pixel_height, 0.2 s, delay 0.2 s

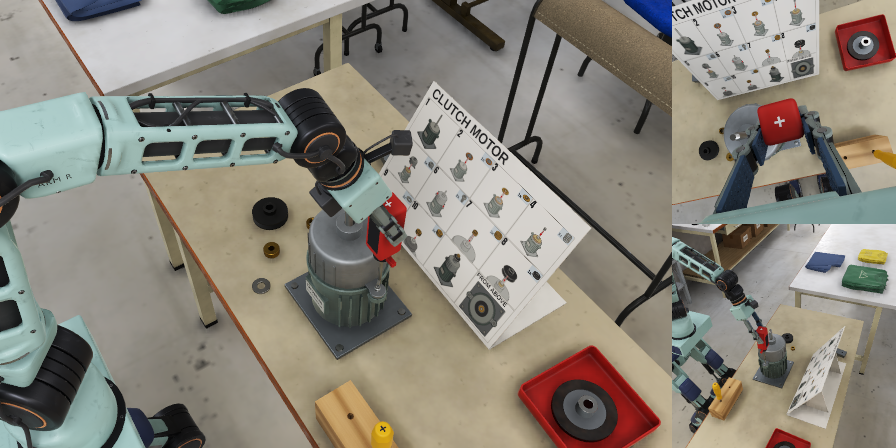R 72 785 622, 36 90 24, 54 0 -84, 41. Base. Camera 1130, 0 79 62, 100 0 0

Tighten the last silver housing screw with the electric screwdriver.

R382226333500500500487
